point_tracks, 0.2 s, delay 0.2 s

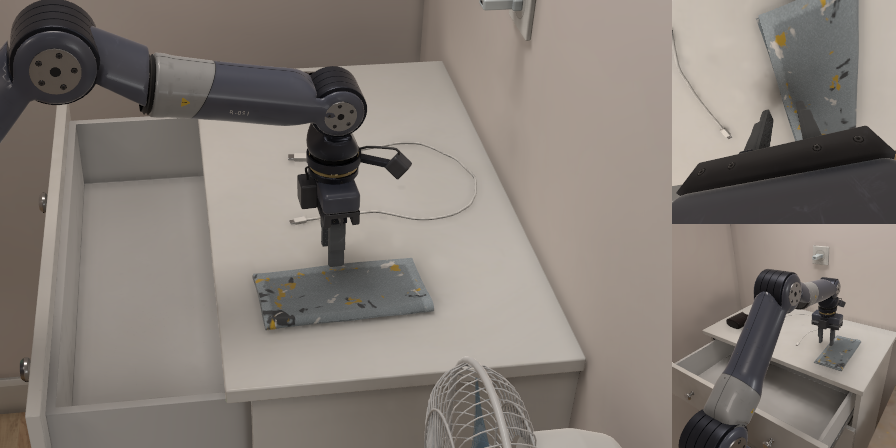R -5 31 1505, -1 81 58, 20 57 -79, 36. Camera 1897, 2 -81 -59
0: (332.5, 171.2, 1.435)
1: (327.4, 234.1, 1.527)
2: (335.7, 258.6, 1.483)

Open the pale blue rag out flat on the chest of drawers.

0: (335.4, 175.8, 1.435)
1: (330.5, 238.4, 1.527)
2: (337.9, 263.1, 1.483)
